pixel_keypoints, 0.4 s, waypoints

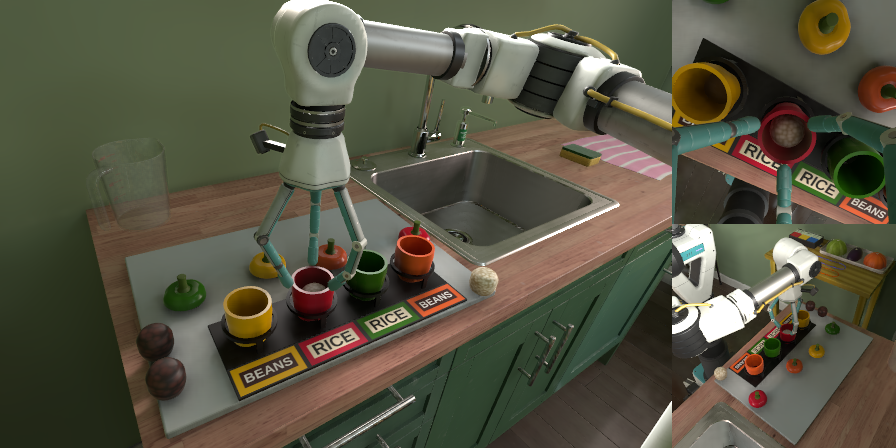R -34 68 552, -6 85 53, 87 -22 45, 54, tips 0 -33 199, 29 17 199, -29 17 199. Camera 444, 6 -85 -53

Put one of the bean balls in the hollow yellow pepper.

R340460354326607362382574383t500501500i500500500m500500500
